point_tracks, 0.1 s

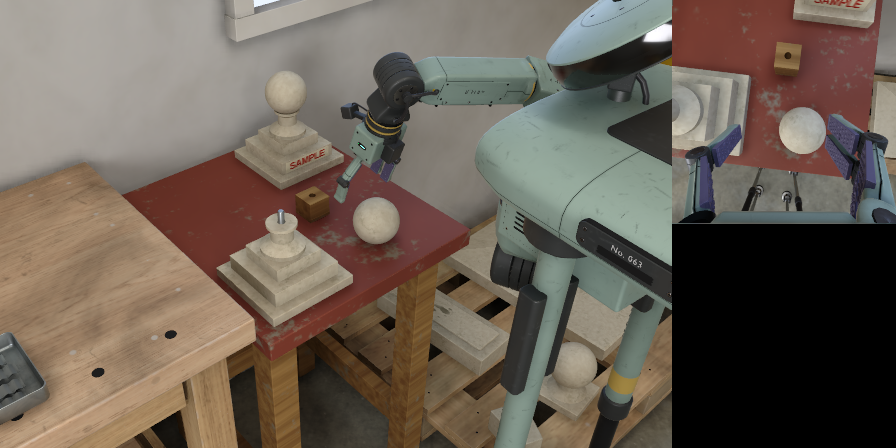R 46 -74 1359, -22 64 74, 68 -44 58, 102. Base. Camera 889, 0 -80 -60
0: (377.0, 136.3, 1.271)
1: (337.6, 196.8, 1.324)
2: (381.3, 170.2, 1.395)
base: (0.000, 0.000, 0.000)

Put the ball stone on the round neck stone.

0: (391.3, 144.5, 1.295)
1: (346.0, 202.3, 1.348)
2: (397.1, 173.7, 1.425)
